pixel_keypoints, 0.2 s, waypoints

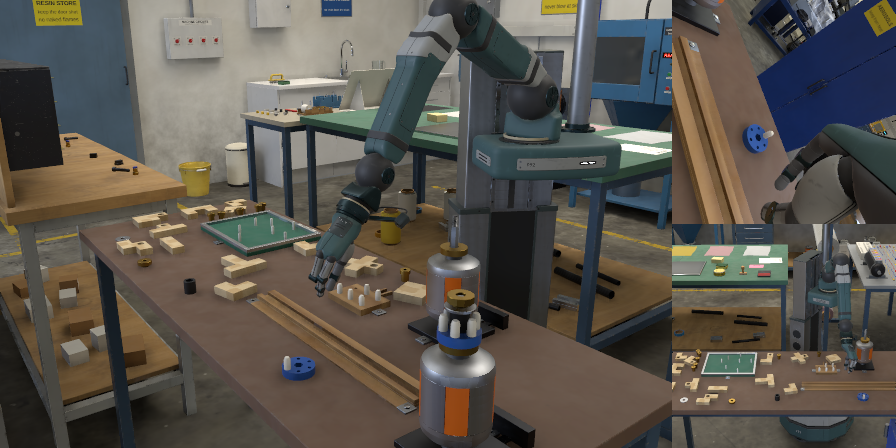R -19 119 1188, -22 89 39, -52 23 -82, 8, tips 15 31 124, 15 63 125, 6 44 74. Base. Camera 569, -2 -96 -29

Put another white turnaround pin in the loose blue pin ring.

R514495539506573540496580538t500500500i500500500m500499500 B500500500
